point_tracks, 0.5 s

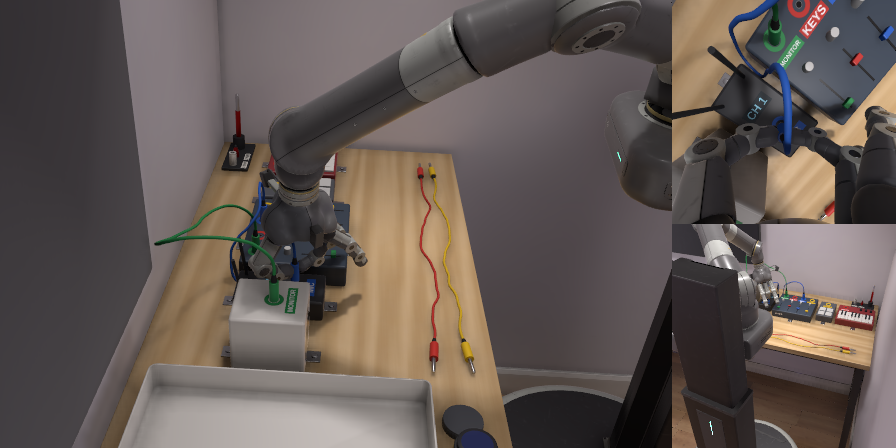R -67 78 1167, -7 70 71, 85 -33 41, 7, tips 0 -18 157, 30 110 168, 0 13 159, -30 109 168. Base. Camera 1564, 4 -84 -54
0: (296.7, 219.1, 1.082)
1: (287.4, 273.3, 1.162)
2: (301.9, 267.3, 1.173)
3: (0.000, -0.018, 0.157)
4: (0.030, 0.110, 0.168)
5: (0.000, 0.013, 0.159)
6: (-0.030, 0.109, 0.168)
base: (0.000, 0.000, 0.000)

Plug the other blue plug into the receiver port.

0: (297.7, 230.2, 1.093)
1: (292.7, 281.6, 1.176)
2: (303.1, 276.9, 1.184)
3: (0.000, 0.004, 0.144)
4: (0.030, 0.099, 0.175)
5: (0.000, -0.018, 0.136)
6: (-0.030, 0.095, 0.177)
